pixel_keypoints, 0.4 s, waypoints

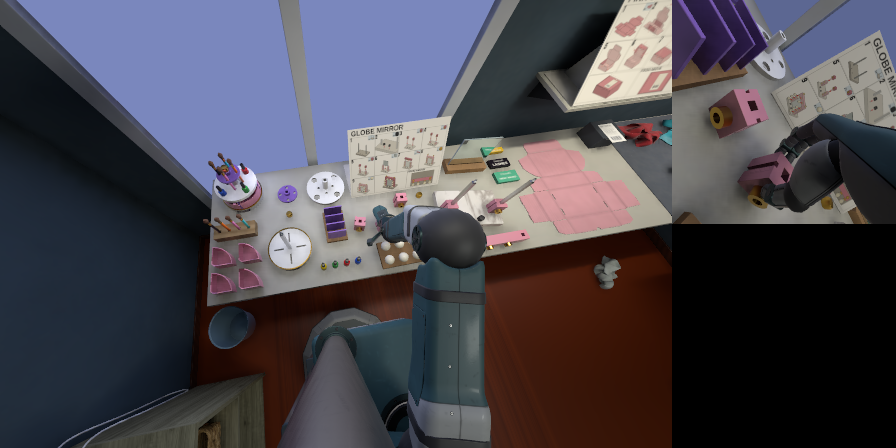R 190 -10 934, 26 30 92, -27 -89 37, 36, tips 15 21 124, 24 71 125, 7 71 125. Base. Head 80 67. Camera 913, 0 -39 -92

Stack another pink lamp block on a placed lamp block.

R535497505547502503541491495t501510498i499495499m500494498 B500500500 E500500
